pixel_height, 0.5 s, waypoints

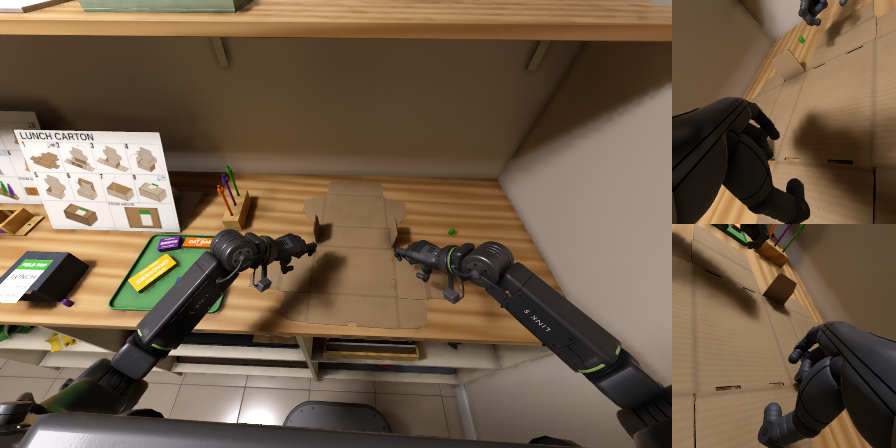R 183 558 320, -12 98 13, -71 -18 68, 30, tips 13 10 91, 13 69 91, 5 37 63, -8 34 55, -18 33 50. L -90 559 338, 15 98 12, -79 19 -58, 30, tips 13 -10 91, 13 -68 92, 5 -37 62, -8 -33 55, -18 -33 50. Base. Head 3 50. Camera 631, 0 77 64, 100 0 0

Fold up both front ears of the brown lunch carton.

R427296061493500494501t499500499i500500500m500500499r500499501l500500499 L279287059495500507499t499500499i500500499m500500500r500500501l500500500 B500500500
